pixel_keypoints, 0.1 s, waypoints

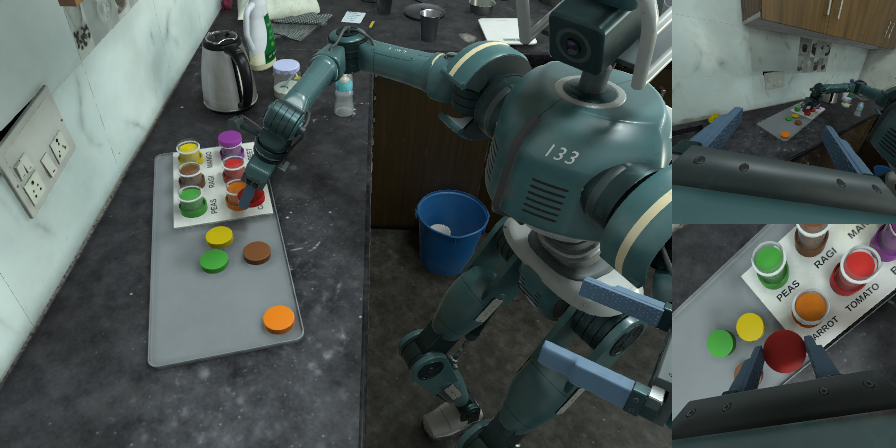R -178 -64 1124, -40 60 69, 26 -65 72, 56. L 228 92 511, -79 -35 50, 61 -40 68, 110. Base. Camera 1652, -1 -74 -67

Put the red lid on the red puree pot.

R425344550402417550415391544 L871737500 B500500500
